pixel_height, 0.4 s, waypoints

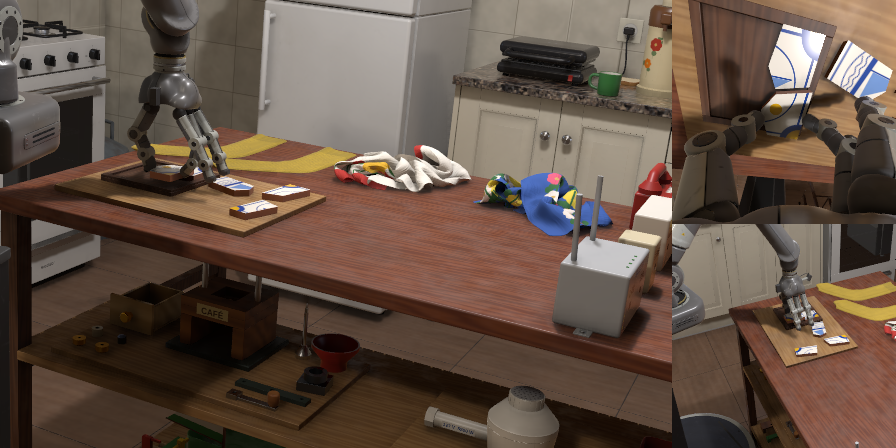R -276 498 1916, 3 100 -1, 95 -3 -32, 51, tips 0 -39 176, 30 100 174, 0 35 178, -30 100 174. Camera 560, 2 30 96, 100 -8 0

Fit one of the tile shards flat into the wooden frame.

R167166053499500496485t500511498i500500500m500484497r500500500
